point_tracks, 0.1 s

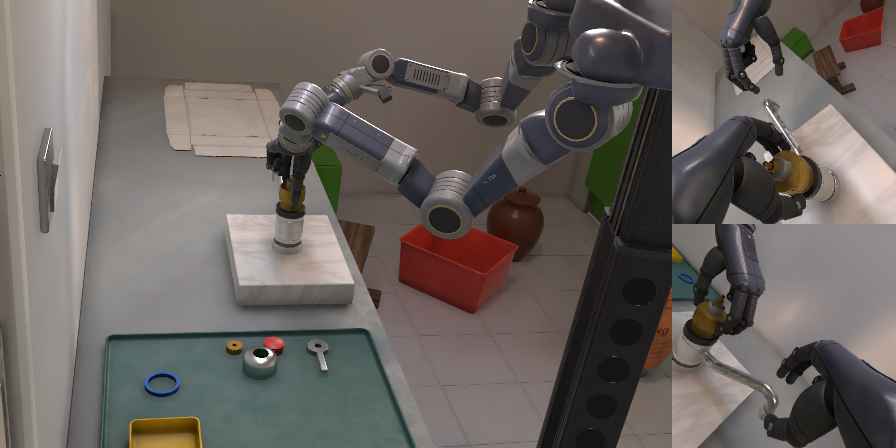R -76 -165 1779, -40 88 26, -76 -15 -64, 46, tips 15 17 124, 24 77 125, 7 77 125, -10 40 66, -21 39 60. L -83 -66 1637, -12 88 45, 17 47 -87, 52, tips 15 -13 124, 23 -80 125, 6 -80 126, -10 -39 65, -22 -40 58. Base. Camera 884, 11 -88 -46
0: (321.4, 91.3, 1.748)
1: (311.0, 147.3, 1.800)
2: (286.4, 140.6, 1.758)
3: (0.015, 0.017, 0.124)
4: (0.024, 0.077, 0.125)
5: (0.007, 0.077, 0.125)
6: (-0.010, 0.040, 0.066)
7: (-0.021, 0.039, 0.060)
10: (298.1, 130.7, 1.582)
11: (294.5, 197.1, 1.605)
12: (289.9, 180.8, 1.668)
13: (0.015, -0.013, 0.124)
14: (0.023, -0.080, 0.125)
15: (0.006, -0.080, 0.126)
16: (-0.010, -0.039, 0.065)
17: (-0.022, -0.040, 0.058)
base: (0.000, 0.000, 0.000)

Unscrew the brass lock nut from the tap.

3: (0.015, 0.016, 0.124)
4: (0.023, 0.077, 0.125)
6: (-0.010, 0.040, 0.067)
10: (297.3, 130.4, 1.580)
11: (287.1, 194.5, 1.609)
12: (295.8, 182.5, 1.661)
13: (0.015, -0.023, 0.124)
14: (0.023, -0.075, 0.125)
15: (0.006, -0.075, 0.126)
16: (-0.010, -0.040, 0.066)
17: (-0.021, -0.039, 0.060)
